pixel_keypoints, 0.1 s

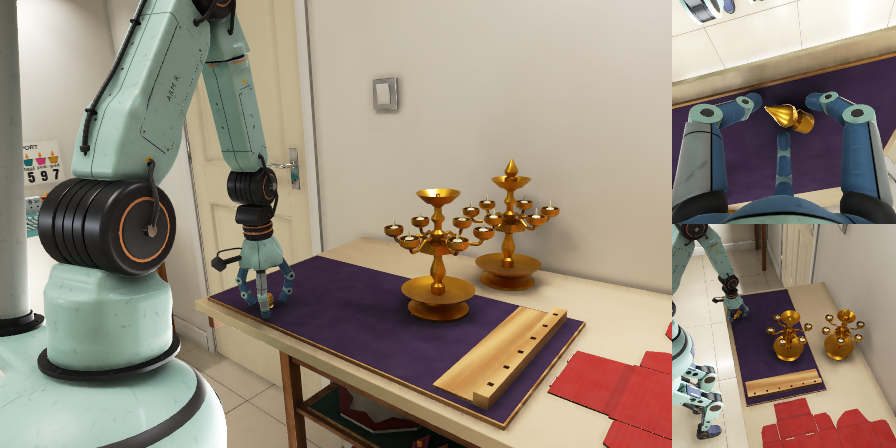R -145 164 954, 6 94 33, -9 -33 94, 57, tips 0 -37 147, 31 18 147, -32 18 147. Base. Camera 418, -6 -97 -25

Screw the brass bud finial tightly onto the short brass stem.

R424536500429626503431603497t500500500i496498500m504498500 B500500500
